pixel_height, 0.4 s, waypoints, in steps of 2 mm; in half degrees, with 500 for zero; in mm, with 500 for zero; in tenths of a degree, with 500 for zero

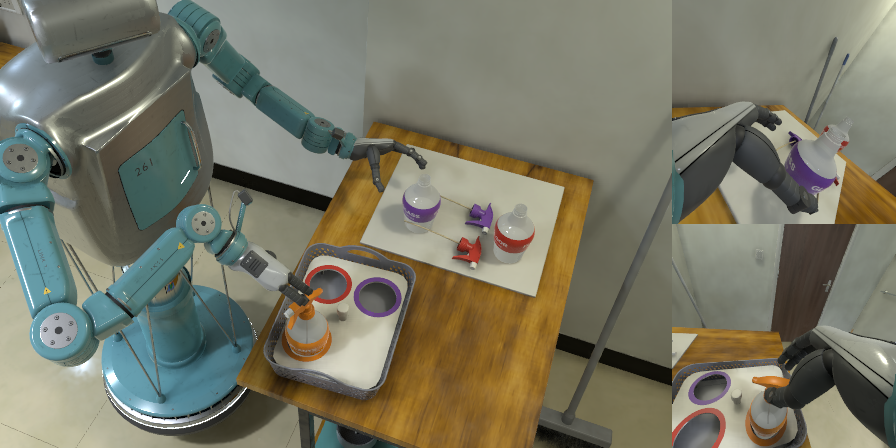R -71 1108 778, 45 85 27, 62 -9 -78, 42, tips 15 19 124, 21 75 125, 4 75 125. L 160 1235 1175, 58 34 -74, -78 0 -62, 96, tips 15 18 119, 21 -112 121, 4 -112 122. Base. Camera 2151, 0 77 64, 100 0 0

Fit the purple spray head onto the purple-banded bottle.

R295282522500500500499t500500500i500500500m500500500 L403178457500500500500i500499499m499500501 B500500500
